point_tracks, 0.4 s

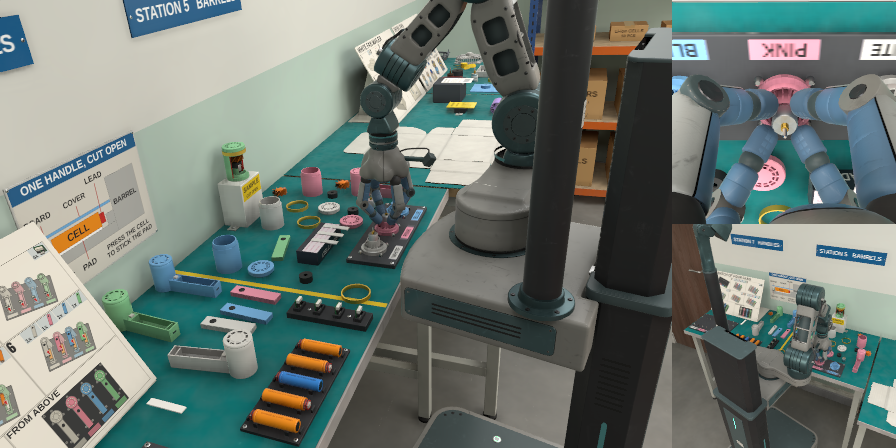R 112 -21 1228, 8 89 45, -91 25 -32, 22, tips 0 -19 156, 20 0 156, 0 22 156, -21 0 156. Base. Camera 592, -8 -89 -45
0: (383.5, 162.5, 1.174)
1: (394.3, 211.3, 1.235)
2: (377.4, 215.9, 1.221)
3: (0.000, -0.019, 0.156)
4: (0.020, 0.000, 0.156)
5: (0.000, 0.022, 0.156)
6: (-0.021, 0.000, 0.156)
base: (0.000, 0.000, 0.000)

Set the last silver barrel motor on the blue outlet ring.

0: (382.4, 148.7, 1.175)
1: (395.2, 197.6, 1.236)
2: (374.2, 203.0, 1.220)
3: (0.000, -0.024, 0.156)
4: (0.021, 0.000, 0.155)
5: (0.000, 0.023, 0.155)
6: (-0.023, 0.000, 0.156)
